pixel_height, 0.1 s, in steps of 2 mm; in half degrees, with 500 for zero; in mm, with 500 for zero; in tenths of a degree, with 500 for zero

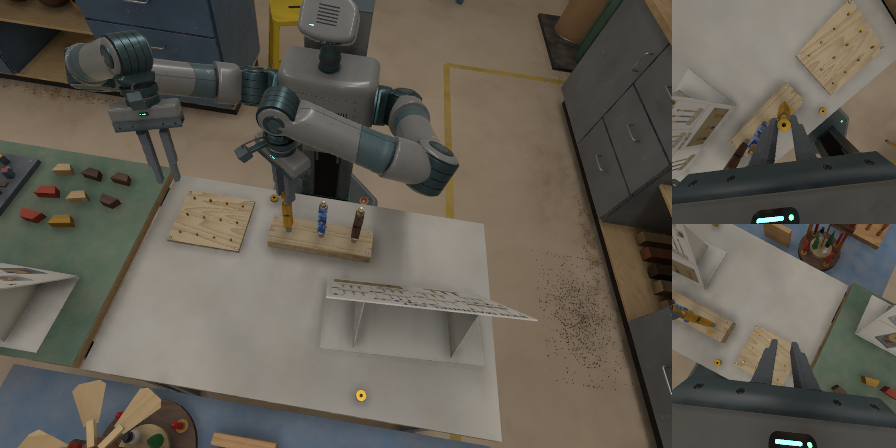R -341 667 520, 8 92 -38, -98 0 -20, 25. L -75 720 520, 0 100 0, -70 0 71, 24. Base. Camera 1756, 6 85 52, 100 -7 0

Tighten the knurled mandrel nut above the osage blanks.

R167175545 L285193518500478500515 B500500500
